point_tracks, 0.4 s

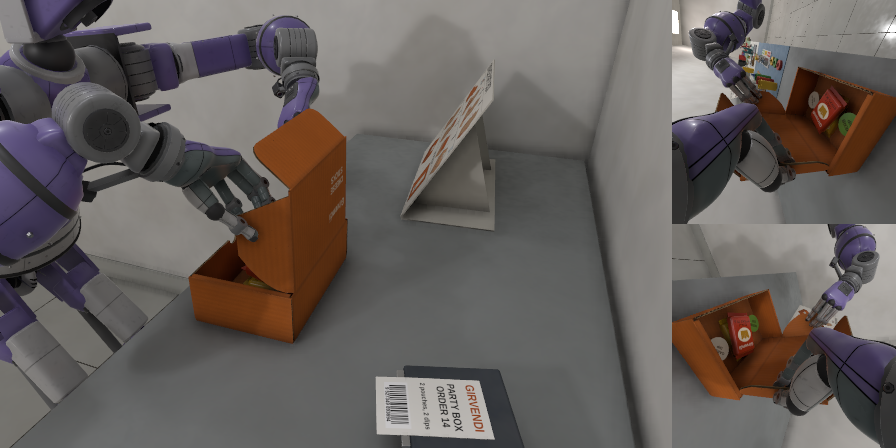R -107 4 635, 62 74 25, 20 -46 87, 0, tips 13 32 123, 20 43 123, 2 49 125, -12 53 120. L -24 -107 843, 56 82 11, 47 -42 78, 0, tips 14 -31 123, 20 -42 123, 2 -49 125, -13 -52 122. Base. Camera 1336, 0 -88 -47
0: (186.6, 152.7, 0.605)
1: (249.0, 229.5, 0.627)
2: (254.4, 222.2, 0.644)
3: (0.013, 0.032, 0.123)
4: (0.020, 0.043, 0.123)
5: (0.002, 0.049, 0.125)
6: (-0.012, 0.053, 0.120)
10: (280.7, 99.9, 0.830)
11: (323.8, 158.1, 0.851)
12: (318.0, 161.8, 0.836)
13: (0.014, -0.031, 0.123)
14: (0.020, -0.042, 0.123)
15: (0.002, -0.049, 0.125)
16: (-0.013, -0.052, 0.122)
base: (0.000, 0.000, 0.000)

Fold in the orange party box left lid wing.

0: (205.3, 146.1, 0.636)
1: (254.6, 226.3, 0.639)
2: (263.8, 219.9, 0.654)
3: (0.018, 0.057, 0.114)
4: (0.019, 0.031, 0.116)
5: (0.004, 0.039, 0.120)
6: (-0.012, 0.052, 0.120)
10: (271.8, 107.1, 0.801)
11: (320.9, 161.4, 0.840)
12: (318.4, 165.7, 0.823)
13: (0.019, -0.056, 0.114)
14: (0.018, -0.031, 0.117)
15: (0.005, -0.038, 0.119)
16: (-0.012, -0.051, 0.121)
